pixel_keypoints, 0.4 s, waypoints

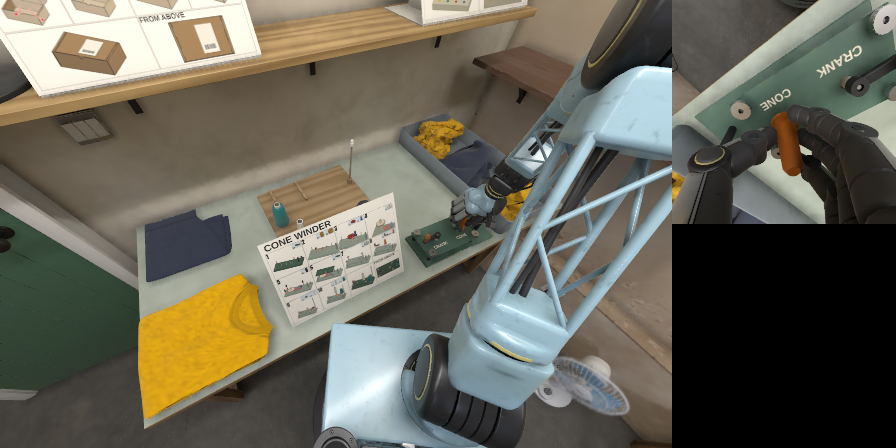R 454 -11 888, -6 47 88, -98 -19 4, 19, tips 0 -19 175, 30 12 176, 0 24 179, -30 12 176. Base. Camera 1596, 0 -59 -81

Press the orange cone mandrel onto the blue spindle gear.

R645466497633496497619491497t500500499i500500500m500502500r500500500 B500500500
